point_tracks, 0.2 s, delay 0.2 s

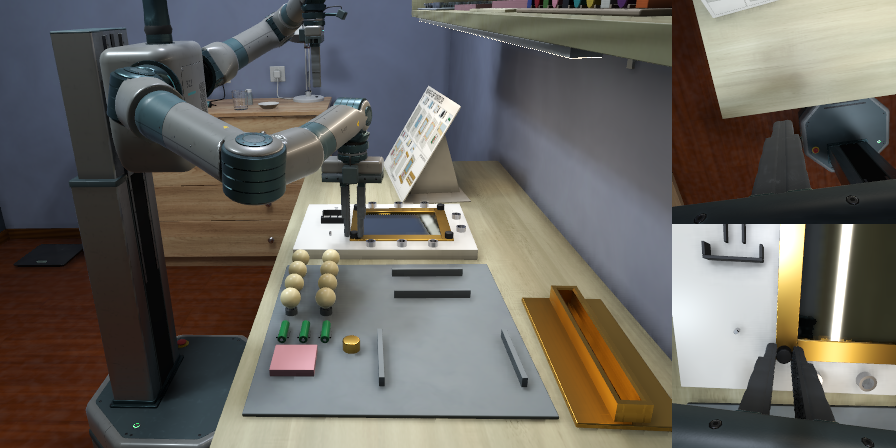R 41 15 1259, 3 93 36, 98 3 -17, 18. L -58 -429 1711, 3 93 35, -5 36 -93, 0. Base. Camera 512, -3 -93 -36
0: (351.9, 178.1, 1.216)
1: (344.7, 229.3, 1.262)
2: (361.5, 229.9, 1.256)
10: (314.1, 40.8, 1.668)
11: (315.6, 82.5, 1.701)
12: (316.1, 81.7, 1.720)
base: (0.000, 0.000, 0.000)

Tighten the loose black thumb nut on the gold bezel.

0: (351.8, 178.0, 1.216)
1: (341.8, 231.3, 1.251)
2: (363.8, 227.7, 1.267)
10: (314.0, 40.8, 1.668)
11: (315.6, 82.5, 1.701)
12: (316.1, 81.7, 1.720)
